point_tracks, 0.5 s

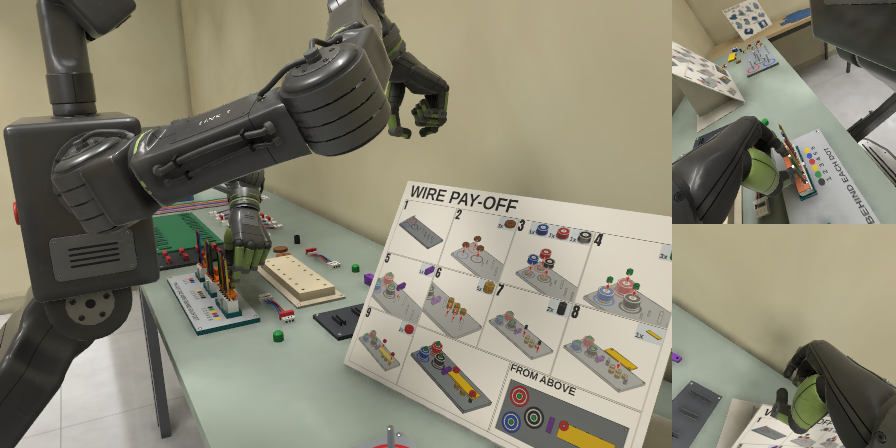R 127 -132 901, 5 97 25, 91 -15 39, 7, tips 17 31 107, 18 62 108, 7 44 74, -10 40 66, -21 39 60. L -198 106 1081, -23 97 10, -44 -20 87, 7, tips 16 -30 124, 16 -60 125, 6 -46 63, -10 -43 56, -22 -41 51. Base. Camera 424, -5 -97 -24
0: (414.1, 60.3, 0.872)
1: (408.1, 140.2, 0.896)
2: (422.7, 138.6, 0.906)
3: (0.017, 0.031, 0.107)
4: (0.018, 0.062, 0.108)
5: (0.007, 0.044, 0.074)
6: (-0.010, 0.040, 0.066)
7: (-0.021, 0.039, 0.060)
10: (244.2, 217.3, 1.069)
11: (228.3, 276.9, 1.092)
12: (232.5, 280.9, 1.069)
13: (0.016, -0.030, 0.124)
14: (0.016, -0.060, 0.125)
15: (0.006, -0.046, 0.063)
16: (-0.010, -0.043, 0.056)
17: (-0.022, -0.041, 0.051)
base: (0.000, 0.000, 0.000)

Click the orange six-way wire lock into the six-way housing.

0: (414.0, 60.3, 0.872)
1: (407.9, 140.2, 0.896)
2: (422.7, 138.6, 0.907)
4: (0.017, 0.062, 0.108)
5: (0.007, 0.044, 0.073)
7: (-0.022, 0.039, 0.059)
10: (244.4, 219.1, 1.069)
11: (229.0, 279.1, 1.090)
12: (232.0, 282.1, 1.072)
13: (0.017, -0.046, 0.119)
14: (0.018, -0.044, 0.119)
17: (-0.021, -0.041, 0.052)
